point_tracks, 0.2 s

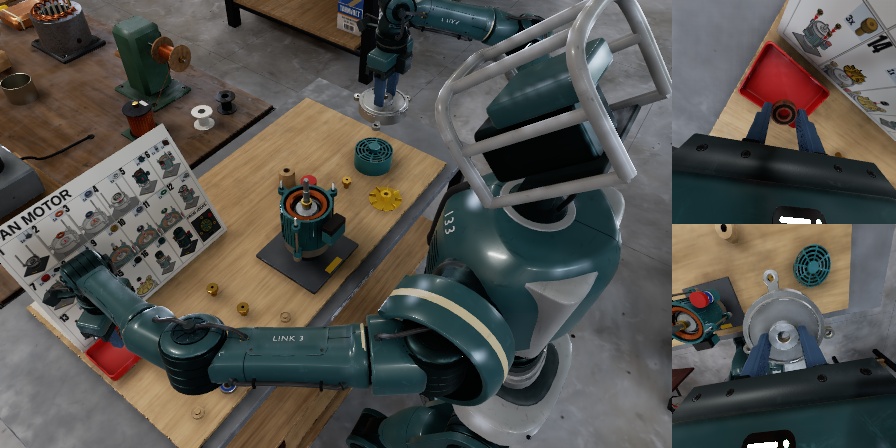R 110 -287 1105, -3 65 76, 59 -60 54, 40. L -424 216 982, -3 65 76, 20 -74 64, 34. Base. Camera 979, 3 -65 -76
0: (390.3, 45.0, 1.014)
1: (376.8, 100.7, 1.089)
2: (391.1, 88.3, 1.121)
10: (101.6, 299.4, 0.891)
11: (127.8, 319.9, 0.999)
12: (114.9, 343.7, 0.965)
base: (0.000, 0.000, 0.000)

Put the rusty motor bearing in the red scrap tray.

0: (390.5, 44.7, 1.013)
1: (381.8, 96.2, 1.099)
2: (386.6, 92.1, 1.110)
10: (102.1, 299.0, 0.890)
11: (124.2, 326.6, 0.988)
12: (119.3, 335.5, 0.975)
